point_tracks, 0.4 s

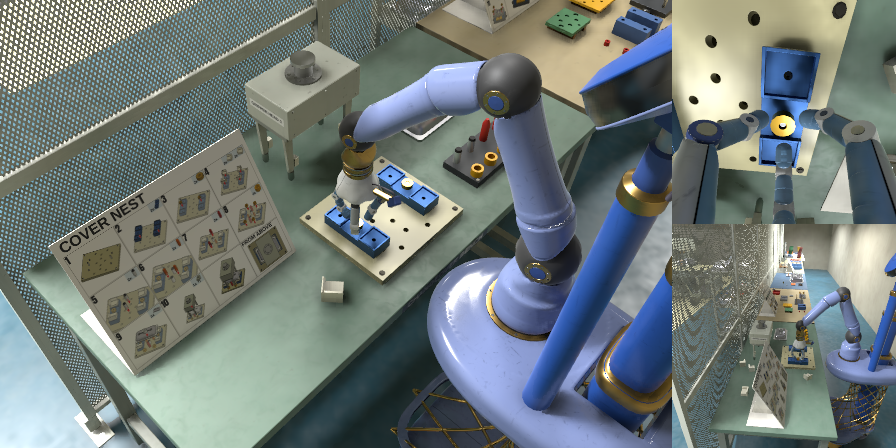R 45 -11 1418, 1 64 77, -92 30 -24, 35, tips 0 -25 147, 22 13 147, -22 13 147. Base. Camera 1146, 0 -65 -76
0: (356.7, 179.1, 1.326)
1: (367.7, 213.9, 1.425)
2: (344.1, 221.5, 1.412)
3: (0.000, -0.025, 0.147)
4: (0.022, 0.013, 0.147)
5: (-0.022, 0.013, 0.147)
base: (0.000, 0.000, 0.000)

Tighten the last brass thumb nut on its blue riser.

0: (357.6, 179.7, 1.325)
1: (359.0, 208.5, 1.435)
2: (352.9, 227.5, 1.402)
3: (0.000, -0.026, 0.147)
4: (0.023, 0.013, 0.146)
5: (-0.022, 0.013, 0.146)
